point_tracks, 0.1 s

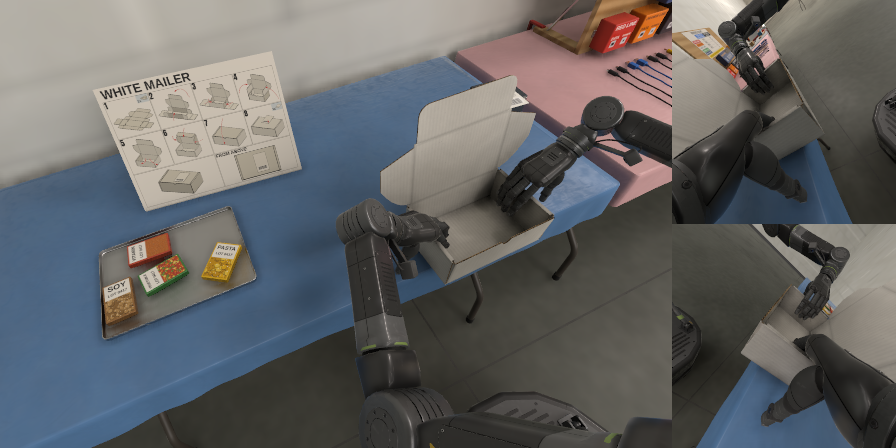R 438 -47 851, -9 68 73, -88 28 -37, 96, tips 15 -10 124, 21 104 125, 4 104 126, -12 105 121, -27 101 104. L 181 66 780, 20 55 81, -86 50 -13, 96, tips 15 11 123, 21 -104 125, 4 -104 125, -12 -105 121, -28 -102 103. Base. Camera 1454, -6 -63 -77
0: (553.1, 160.6, 0.764)
1: (542.9, 196.2, 0.873)
2: (507.9, 209.2, 0.829)
3: (0.015, -0.010, 0.124)
4: (0.021, 0.104, 0.125)
5: (0.004, 0.104, 0.126)
6: (-0.012, 0.105, 0.121)
7: (-0.027, 0.101, 0.104)
10: (420.4, 223.0, 0.683)
11: (398.3, 268.8, 0.772)
12: (443.9, 240.6, 0.787)
13: (0.015, 0.011, 0.123)
14: (0.021, -0.104, 0.125)
15: (0.004, -0.104, 0.125)
16: (-0.012, -0.105, 0.121)
17: (-0.028, -0.102, 0.103)
base: (0.000, 0.000, 0.000)

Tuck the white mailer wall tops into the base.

0: (553.6, 160.3, 0.768)
1: (543.8, 196.4, 0.876)
2: (508.3, 208.6, 0.833)
6: (-0.012, 0.105, 0.122)
7: (-0.029, 0.103, 0.102)
10: (418.4, 224.1, 0.682)
11: (397.1, 269.6, 0.772)
12: (442.7, 241.3, 0.786)
13: (0.015, 0.010, 0.124)
14: (0.022, -0.105, 0.124)
17: (-0.028, -0.103, 0.103)
base: (0.005, 0.007, -0.001)
